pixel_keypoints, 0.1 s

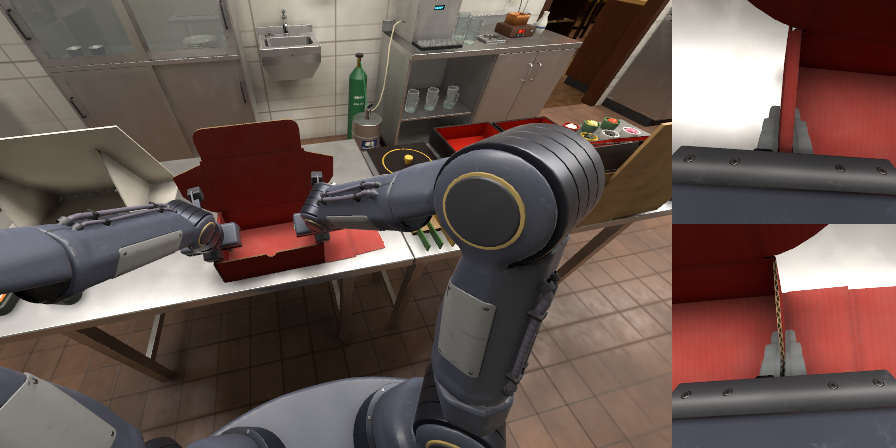R -50 15 699, -12 20 97, 97 -17 16, 2. L -272 57 659, -11 25 96, 97 -18 16, 9. Base. Camera 549, 0 -67 -74

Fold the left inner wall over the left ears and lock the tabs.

R483494505477508505482507503 L374531527394539523386542525 B500500500
